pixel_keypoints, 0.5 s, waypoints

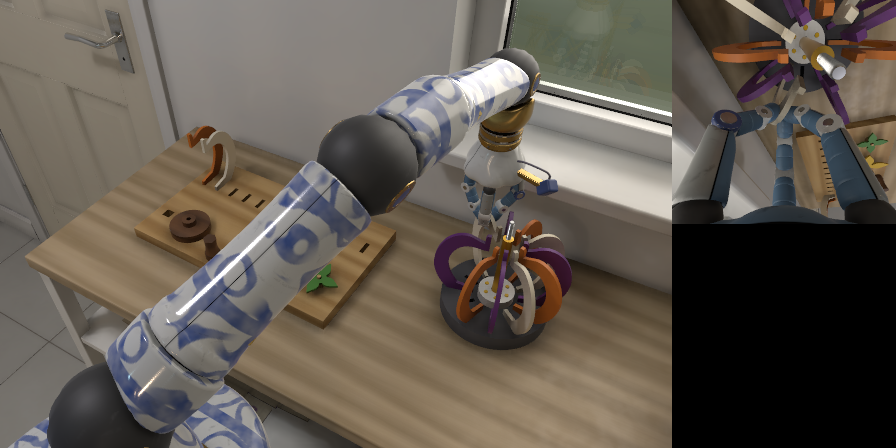R 239 -14 986, 4 71 70, -98 17 -11, 0, tips 0 -13 146, 4 3 145, -4 4 144. Base. Camera 816, -2 -73 -68

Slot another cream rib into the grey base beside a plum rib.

R658394496660480498637486496t500490500i510506500m490505501 B500500500
